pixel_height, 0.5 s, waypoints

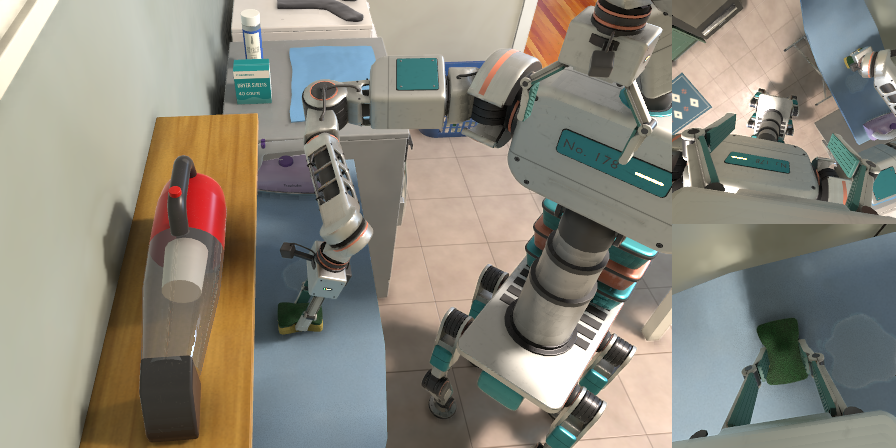R -61 1003 699, -34 94 -4, -9 1 100, 48. L 356 503 666, 0 100 0, -77 0 64, 144. Camera 1033, 1 72 69, 100 -1 0

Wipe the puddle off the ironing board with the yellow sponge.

R296275029501500500499 L570137529500500500500
